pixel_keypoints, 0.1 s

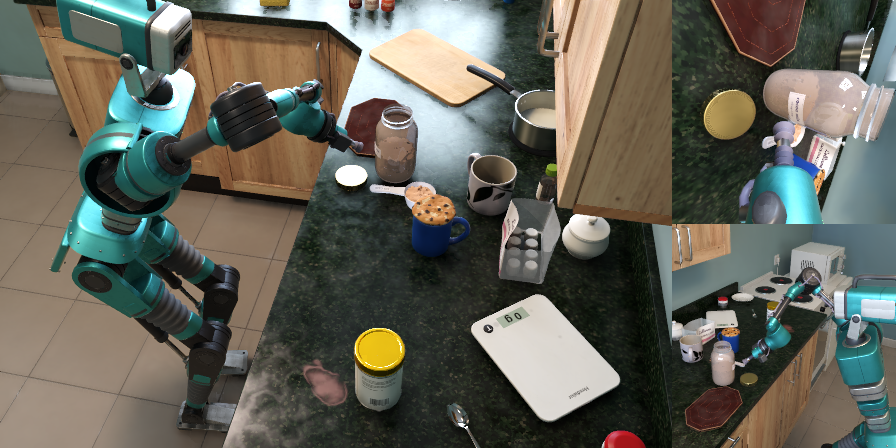R 52 -168 1440, 73 31 61, 58 -74 -33, 40. Camera 1012, -3 -70 -72

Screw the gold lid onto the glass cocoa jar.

R486348499512404500530373506
